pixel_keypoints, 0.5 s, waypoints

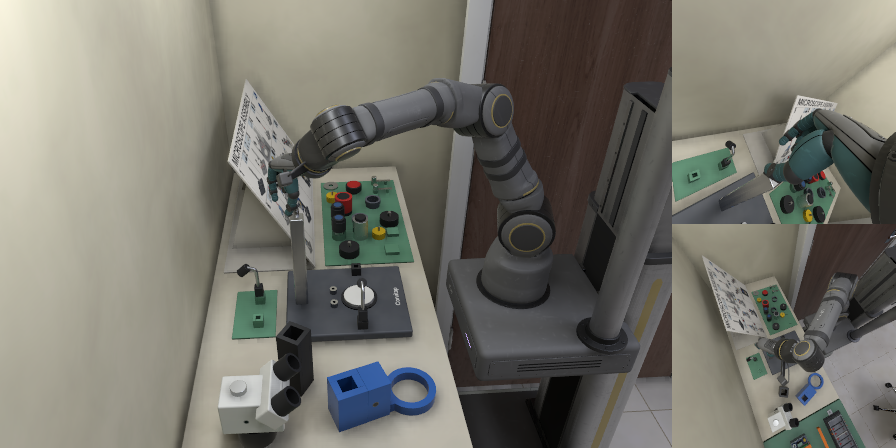R -92 -36 987, -13 78 61, -56 -56 61, 19, tips 12 17 104, 13 62 106, 5 36 62. Base. Camera 1597, -2 -82 -57

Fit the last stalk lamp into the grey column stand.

R424462606412552588413533594t500500500i500500500m500500500 B500500500
